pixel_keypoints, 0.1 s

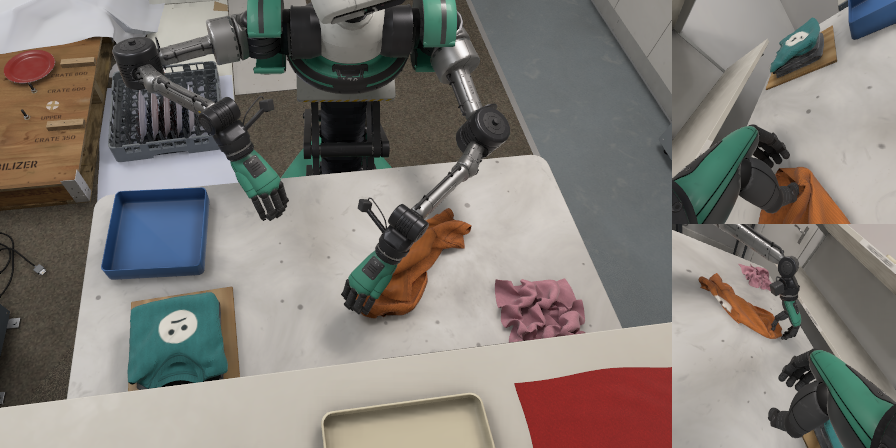R -146 -51 1122, -2 54 84, 70 61 -37, 40, tips 15 20 124, 21 74 125, 4 74 125, -13 75 121, -28 77 109. L 55 154 1142, -2 53 85, 72 -58 38, 36, tips 15 -21 124, 21 -72 125, 4 -72 125, -12 -72 122, -28 -74 109. Base. Camera 1093, 2 -53 -85

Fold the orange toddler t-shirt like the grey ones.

Rt500500500r500500500l500500500 L528562495t500500500i500500500m500500500r500500500l500500500 B500500500
